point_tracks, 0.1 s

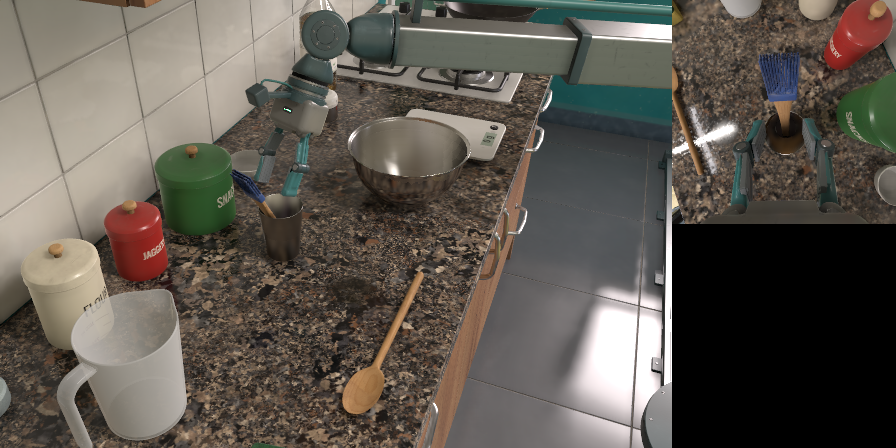R -91 -67 1005, -33 92 22, -74 -39 55, 48. Base. Camera 680, 0 -81 -59
0: (300.2, 105.1, 0.979)
1: (291.1, 187.7, 0.987)
2: (260.9, 172.0, 1.024)
base: (0.000, 0.000, 0.000)

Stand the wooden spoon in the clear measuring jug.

0: (321.8, 92.6, 0.989)
1: (314.9, 175.3, 0.994)
2: (280.6, 159.3, 1.034)
